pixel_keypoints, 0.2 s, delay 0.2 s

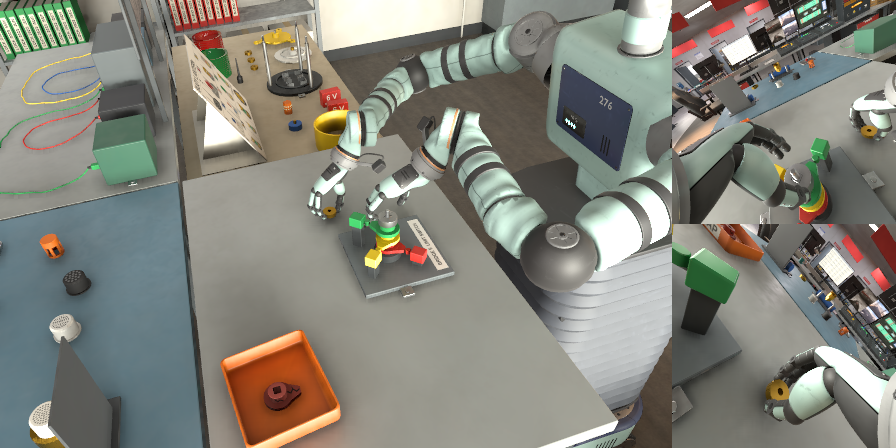R -14 -29 1164, 8 76 65, -90 34 -28, 23, tips 13 21 104, 20 56 105, 5 58 105. L 98 -32 980, -8 54 84, 88 -36 32, 48, tips 13 -8 105, 20 -70 106, 5 -70 106. Base. Camera 754, -7 -76 -65

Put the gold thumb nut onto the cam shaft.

R485366450496435452484441455t500504499i500498499m500498499 L582422399584474412551493412t500500500i500500500m500501500 B500500500
